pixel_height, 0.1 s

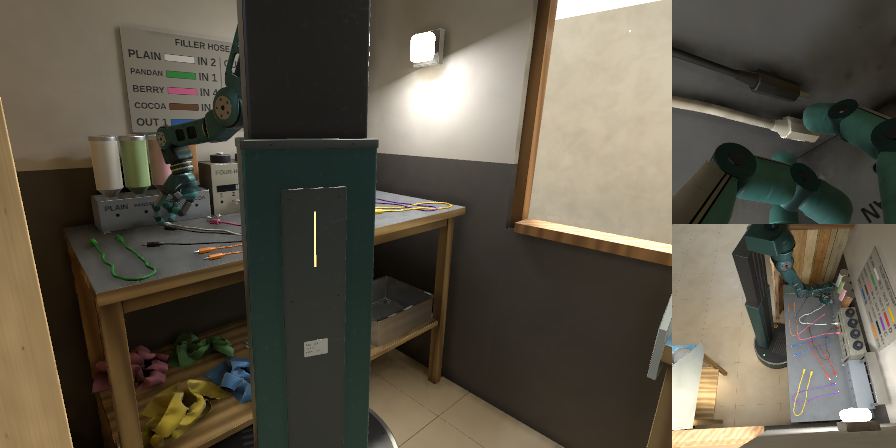R -486 278 1088, -41 91 10, -88 -42 23, 34, tips 0 29 107, 20 12 152, -21 12 152. Base. Camera 298, 0 25 97, 100 -1 0

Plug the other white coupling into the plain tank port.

R170223012500500500501t500500500i500500499m500501500 B500500500
